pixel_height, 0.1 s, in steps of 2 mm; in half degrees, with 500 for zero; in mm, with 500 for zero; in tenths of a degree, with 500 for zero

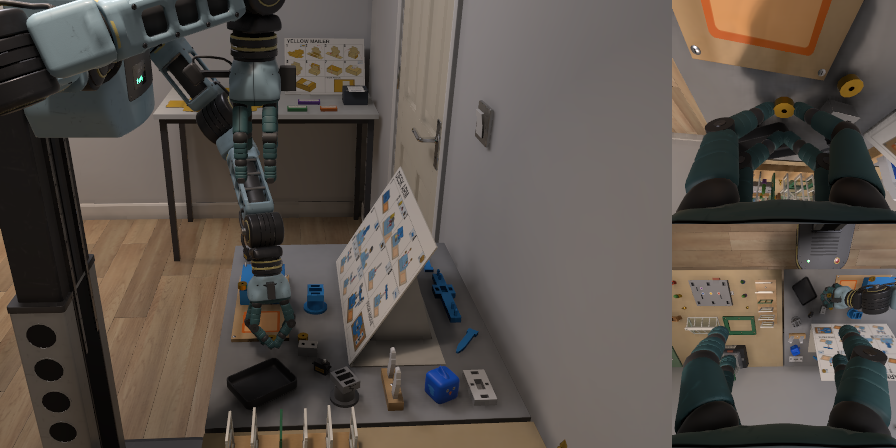R -102 281 803, 0 100 0, -7 0 100, 112, tips 19 -66 131, 19 66 131, -19 66 131, -19 -66 131. L -112 734 1003, 9 94 -33, 97 -1 24, 15, tips 19 16 130, 19 -16 131, -19 -6 130, -19 6 130. Base. Camera 1572, 1 43 90, 100 -2 0

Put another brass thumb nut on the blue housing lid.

R257155646500500500500 L275312432499497502485t500489495i500519492m500516491r500484491 B500500500
